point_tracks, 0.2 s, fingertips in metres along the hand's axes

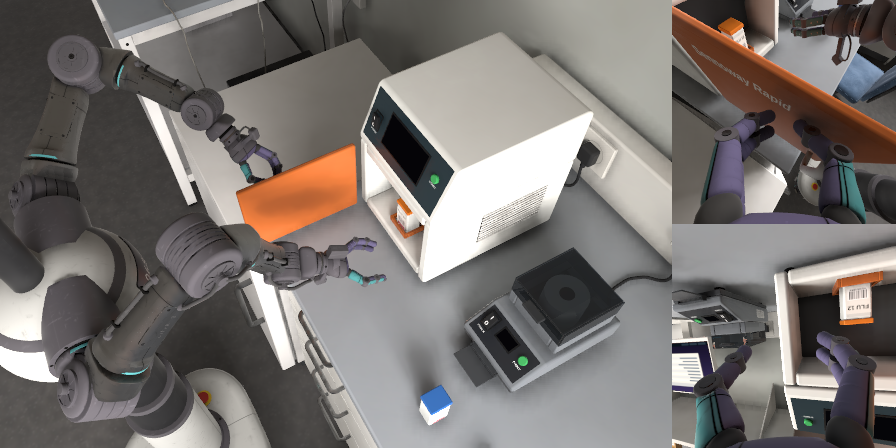R 68 66 1022, 91 1 41, -24 -79 56, 54, tips 0 -33 96, 8 32 97, -8 32 97. L -118 -85 1081, 68 69 26, -53 71 -47, 15, tips 0 13 96, 8 -12 96, -8 -12 96. Camera 988, -5 -57 -82
0: (309.8, 262.1, 0.973)
1: (380.2, 278.7, 1.001)
2: (368.2, 243.6, 1.042)
3 thumb: (0.000, -0.033, 0.096)
4 index: (0.008, 0.032, 0.097)
5 middle: (-0.008, 0.032, 0.097)
10: (223.2, 129.5, 1.050)
11: (265.4, 183.3, 1.073)
12: (276.3, 170.7, 1.089)
13 thumb: (0.000, 0.013, 0.096)
14 index: (0.008, -0.012, 0.096)
15 middle: (-0.008, -0.012, 0.096)

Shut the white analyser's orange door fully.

0: (311.6, 279.6, 0.945)
1: (383.3, 303.2, 0.966)
2: (375.5, 264.8, 1.008)
3 thumb: (0.000, -0.034, 0.096)
10: (226.7, 149.5, 1.031)
11: (275.1, 199.3, 1.051)
12: (284.7, 185.4, 1.068)
13 thumb: (0.000, 0.014, 0.096)
14 index: (0.008, -0.013, 0.096)
15 middle: (-0.008, -0.013, 0.096)
